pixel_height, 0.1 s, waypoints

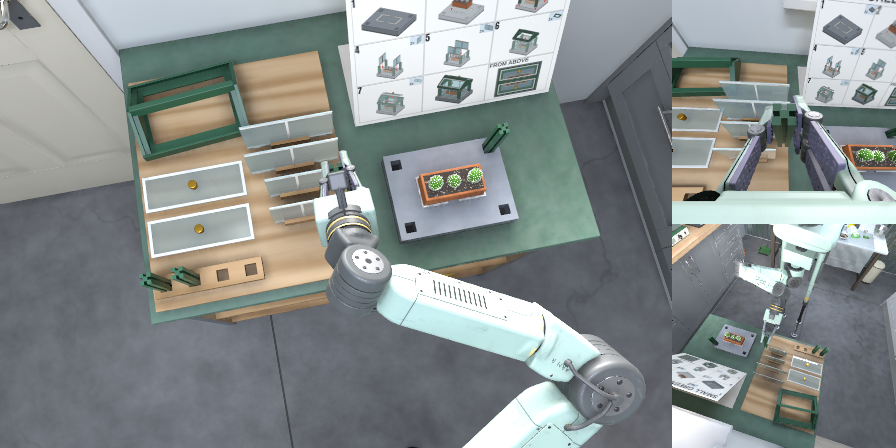R 6 809 270, -11 60 80, 98 -7 19, 19. Base. Camera 1035, 1 98 22, 100 -1 0

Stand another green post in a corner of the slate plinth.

R347160218499500500490 B500500500
